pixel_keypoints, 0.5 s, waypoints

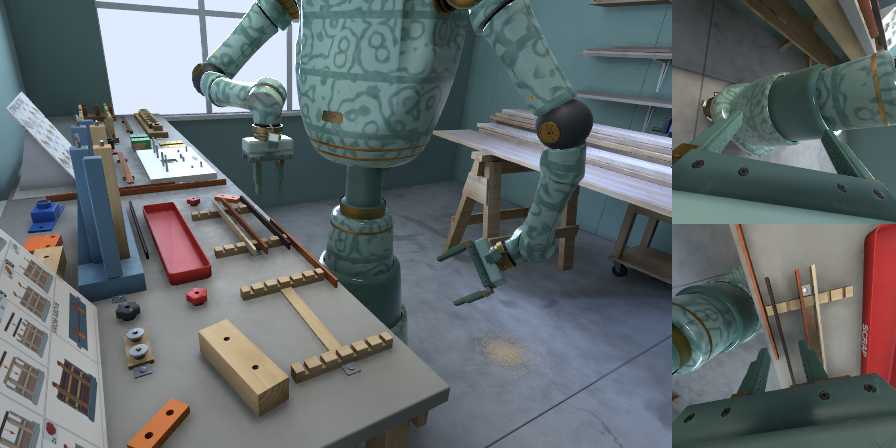R -163 -88 1005, -5 92 39, -87 16 -47, 40. L 285 138 1028, -77 45 45, -21 -85 49, 110. Base. Camera 1258, 4 -92 -39

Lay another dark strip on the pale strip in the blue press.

R431371498444443499421447499 L659552499604547499622618499 B476462500
